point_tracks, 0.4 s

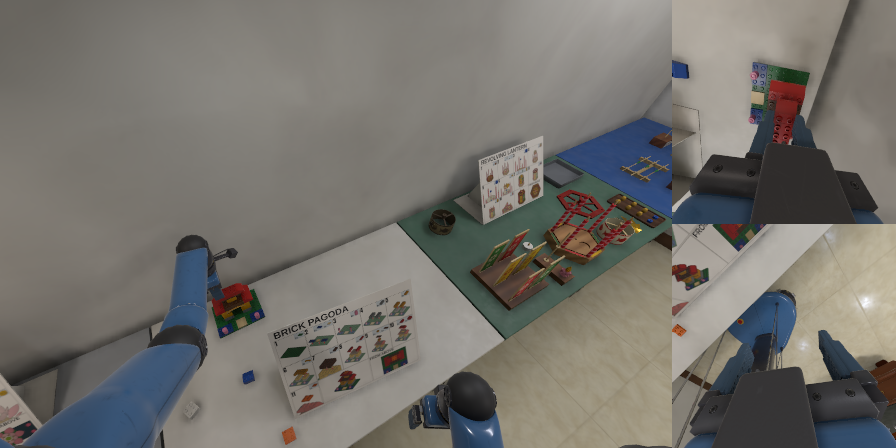R 221 438 649, 0 68 73, 100 2 -2, 94. L -382 218 946, 0 68 73, -48 -64 60, 28. Base. Camera 991, 0 -68 -73
0: (450.5, 409.1, 0.561)
1: (409.1, 419.8, 0.650)
2: (460.9, 421.6, 0.648)
10: (204.4, 269.4, 0.858)
11: (214.8, 284.7, 0.961)
12: (218.4, 296.3, 0.932)
base: (0.000, 0.000, 0.000)

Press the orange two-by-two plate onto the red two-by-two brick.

0: (450.6, 409.4, 0.561)
1: (409.1, 420.1, 0.650)
2: (460.9, 421.9, 0.648)
10: (211.2, 284.5, 0.798)
11: (221.5, 299.1, 0.900)
12: (225.6, 312.0, 0.872)
